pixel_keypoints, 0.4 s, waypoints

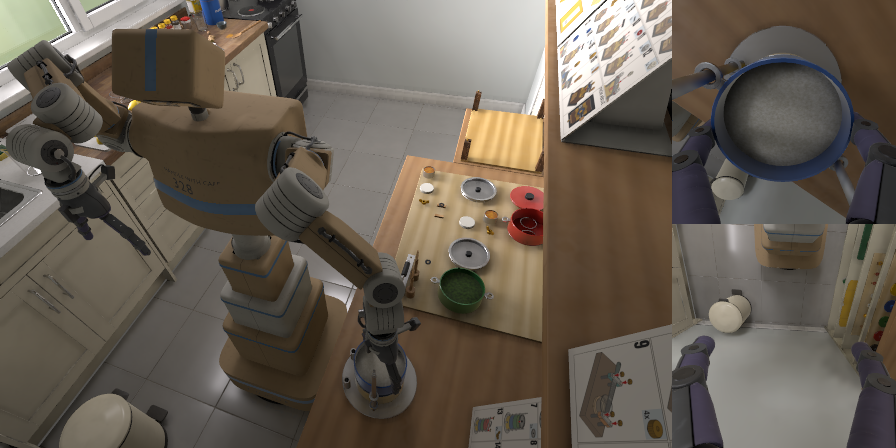R -452 37 774, 7 67 74, 94 20 -26, 126, tips 0 -74 146, 0 74 147. L 101 315 858, 7 67 74, 43 65 -63, 113, tips 0 64 147, 0 -66 147. Base. Camera 957, -7 -67 -74

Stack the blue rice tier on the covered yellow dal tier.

R247463501 L544673512557743516531675505t500475502i500541501
